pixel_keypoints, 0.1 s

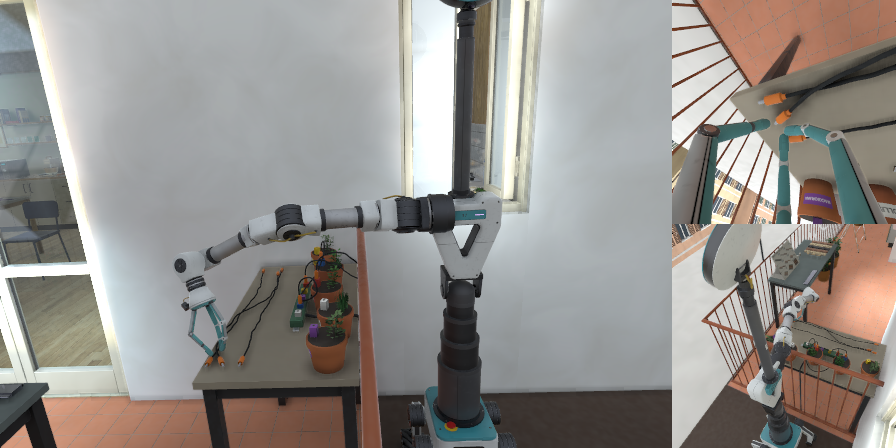R -369 396 1259, 40 91 -12, 79 -27 55, 17, tips 0 -31 199, 6 3 200, -6 3 199. Base. Camera 746, -6 -96 -27

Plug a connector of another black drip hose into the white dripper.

R371631499381686501389680497t500501500i500500500m500500500 B500500500
